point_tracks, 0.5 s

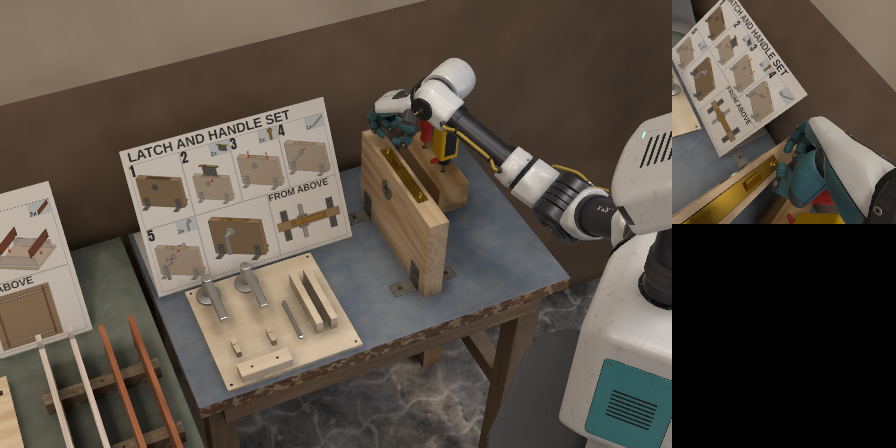R 104 -163 1968, -5 67 74, -80 -47 38, 7, tips 17 31 106, 18 63 108, 6 43 74, -10 40 66, -22 39 59. Base. Camera 1498, 0 -71 -71
0: (393.5, 93.5, 1.879)
1: (393.5, 143.3, 1.963)
2: (382.3, 137.4, 1.973)
3: (0.017, 0.031, 0.106)
4: (0.018, 0.063, 0.108)
5: (0.006, 0.043, 0.074)
6: (-0.010, 0.040, 0.066)
7: (-0.022, 0.039, 0.059)
base: (0.000, 0.000, 0.000)

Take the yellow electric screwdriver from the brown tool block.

0: (429.1, 59.0, 1.886)
1: (428.1, 111.7, 1.965)
2: (419.1, 104.6, 1.980)
4: (0.018, 0.063, 0.107)
7: (-0.021, 0.039, 0.059)
